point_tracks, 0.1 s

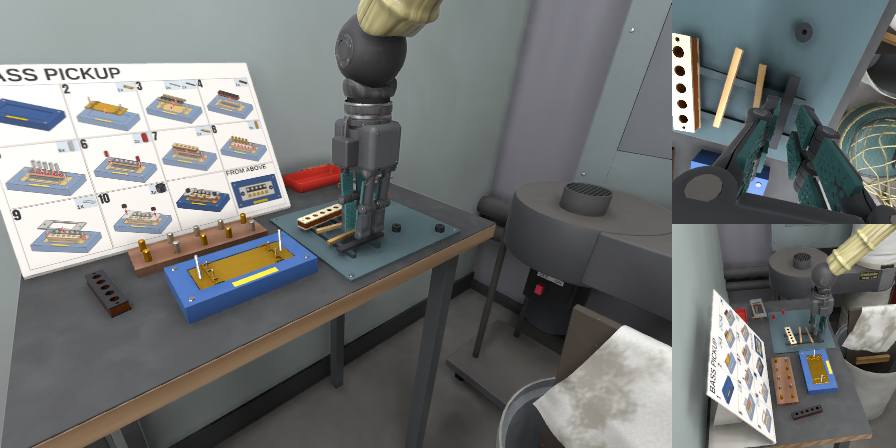R 41 -6 523, -1 90 45, 62 35 -70, 19. Camera 274, 1 -90 -44
0: (365.5, 140.2, 0.470)
1: (353.4, 214.7, 0.537)
2: (370.8, 223.5, 0.510)

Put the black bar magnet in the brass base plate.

0: (365.2, 144.4, 0.473)
1: (353.2, 218.0, 0.540)
2: (370.5, 227.0, 0.512)
